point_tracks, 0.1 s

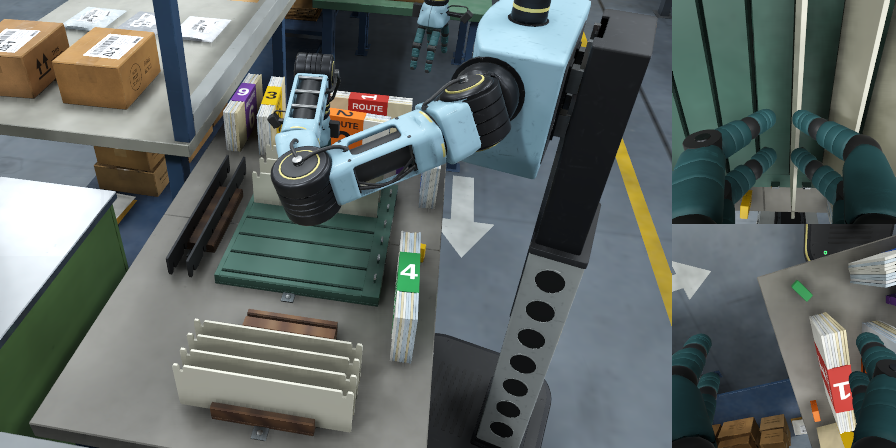R 232 -418 1543, -2 78 62, -42 56 -72, 112, tips 19 -66 131, 19 66 131, -19 66 131, -19 -66 131. L -45 -103 1267, -3 79 61, 17 -60 78, 12, tips 18 14 131, 19 -14 131, -19 -14 131, -19 14 131. Base. Camera 811, 2 -78 -62
0: (434.2, 6.7, 1.468)
1: (436.4, 45.6, 1.590)
2: (419.7, 64.9, 1.496)
3: (0.019, -0.066, 0.131)
4: (0.019, 0.066, 0.131)
5: (-0.019, 0.066, 0.131)
6: (-0.019, -0.066, 0.131)
10: (313.3, 120.0, 1.194)
11: (314.4, 168.2, 1.280)
12: (311.2, 176.7, 1.255)
13: (0.018, 0.014, 0.131)
14: (0.019, -0.014, 0.131)
15: (-0.019, -0.014, 0.131)
16: (-0.019, 0.014, 0.131)
base: (0.000, 0.000, 0.000)

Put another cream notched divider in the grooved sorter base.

0: (434.3, 6.7, 1.467)
1: (436.5, 45.5, 1.589)
2: (419.8, 64.9, 1.495)
10: (308.4, 133.3, 1.143)
11: (310.0, 182.6, 1.229)
12: (306.7, 191.7, 1.204)
